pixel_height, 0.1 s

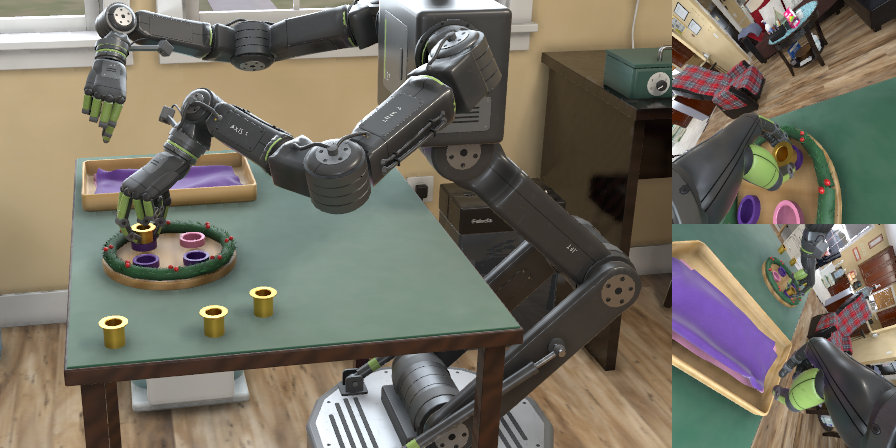R -435 620 1984, -24 97 -6, 21 -1 -98, 5, tips 15 32 124, 16 61 125, 6 44 74, -10 40 66, -22 39 60. L -308 681 1639, -4 100 -3, 81 5 59, 20, tips 14 -31 123, 23 -66 125, 5 -65 125, -10 -43 56, -22 -42 51. Base. Camera 720, 0 38 93, 100 -1 0

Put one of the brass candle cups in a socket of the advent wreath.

R105133100500500500501t501501500i500501500m500500500r500500500l500500500 L143232038500500500502t500502500i500498500m500498500r500501500l501501501 B500500500
